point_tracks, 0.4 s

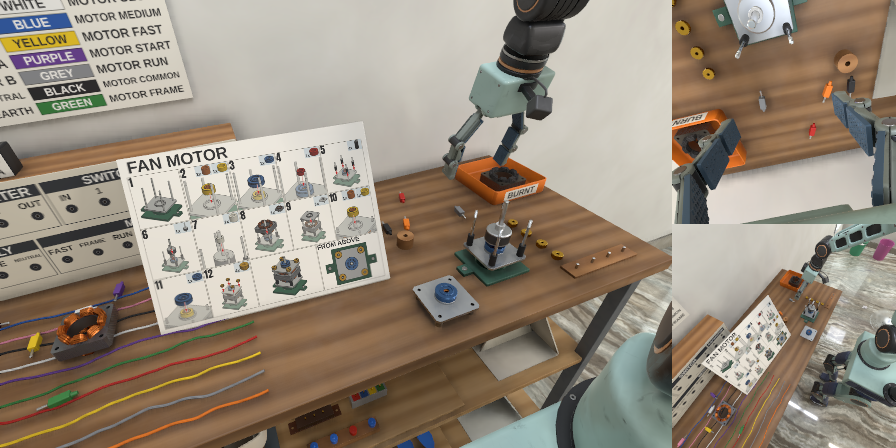R 263 -114 649, -3 64 77, -93 26 -26, 104. Base. Camera 489, -6 -81 -59
0: (500.7, 104.5, 0.557)
1: (501.9, 155.0, 0.665)
2: (447.0, 169.6, 0.633)
base: (0.000, 0.000, 0.000)

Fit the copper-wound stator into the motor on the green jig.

0: (458.3, 121.8, 0.499)
1: (466.7, 174.6, 0.607)
2: (404.6, 191.4, 0.574)
